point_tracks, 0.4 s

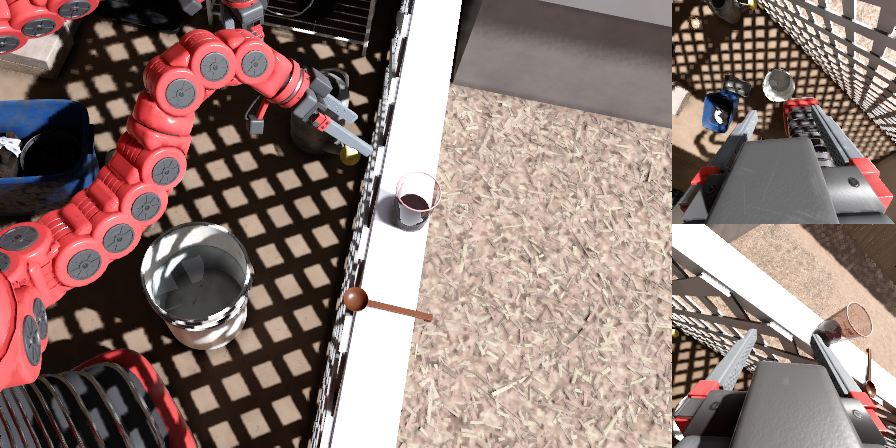R 33 -150 1133, 70 38 61, 24 67 -70, 80. L -160 -295 1197, -8 44 89, 56 76 -33, 80. Camera 2230, 8 -44 -90
0: (302.1, 94.5, 1.060)
1: (347.7, 113.4, 1.168)
2: (364.0, 149.3, 1.098)
10: (238.7, 0.6, 1.090)
11: (257.2, 71.4, 1.181)
12: (227.2, 31.7, 1.214)

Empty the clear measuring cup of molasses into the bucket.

0: (285.2, 120.1, 1.073)
1: (349.9, 122.6, 1.154)
2: (358.3, 161.9, 1.084)
10: (238.8, 0.9, 1.090)
11: (257.4, 71.6, 1.181)
12: (227.3, 31.8, 1.214)
